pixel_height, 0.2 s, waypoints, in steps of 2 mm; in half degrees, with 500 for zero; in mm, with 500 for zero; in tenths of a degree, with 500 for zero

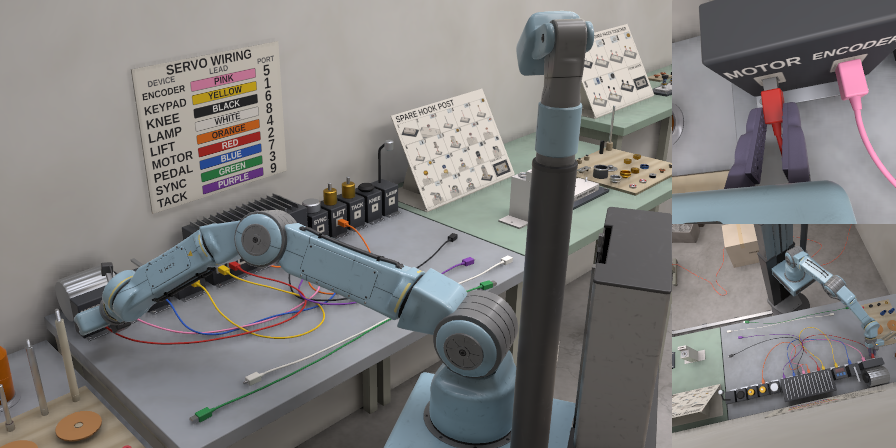R -530 856 1412, -51 63 58, 76 0 66, 16. Base. Camera 1705, -1 41 91, 100 3 0

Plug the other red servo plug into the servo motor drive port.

R103317425501500500484 B500500500
